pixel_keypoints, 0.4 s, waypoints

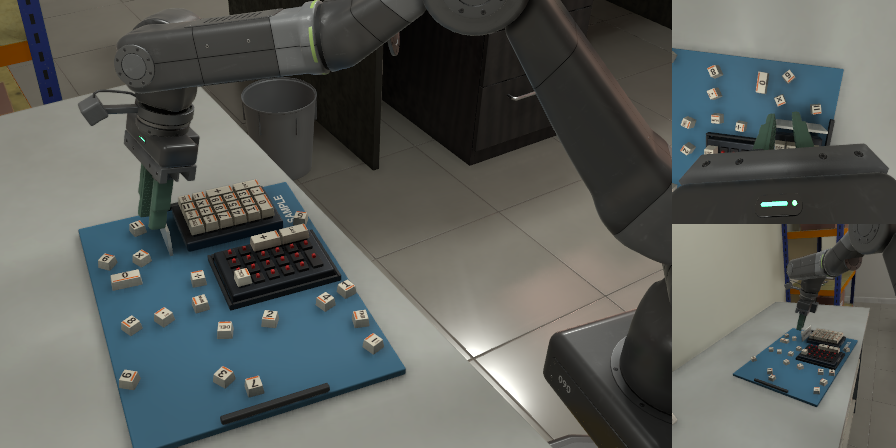R -236 -14 1034, -21 86 46, -56 -49 67, 23. Base. Camera 685, -1 -80 -60

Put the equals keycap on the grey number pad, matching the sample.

R303338527302475526287453524
